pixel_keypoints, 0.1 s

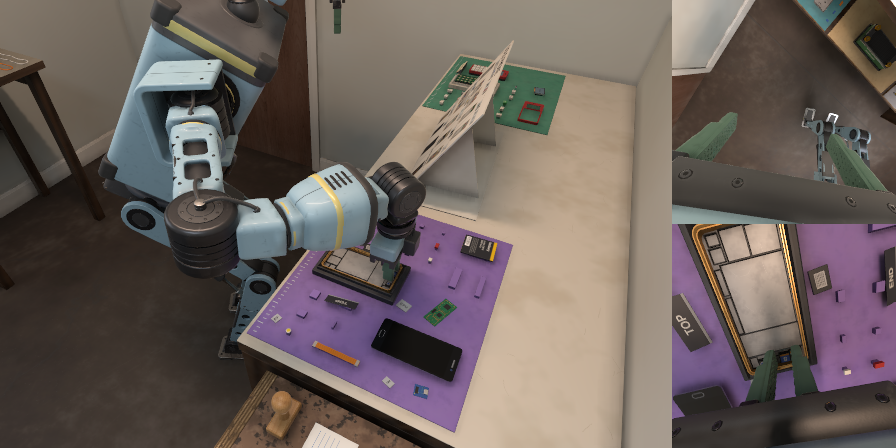R 109 89 873, 4 70 72, 45 -65 61, 19. L 4 -631 1393, 0 74 68, 1 68 -74, 110. Base. Camera 689, 0 -74 -68

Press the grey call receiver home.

R557511510549585508558561511 L501141499501210499501189499 B500500500
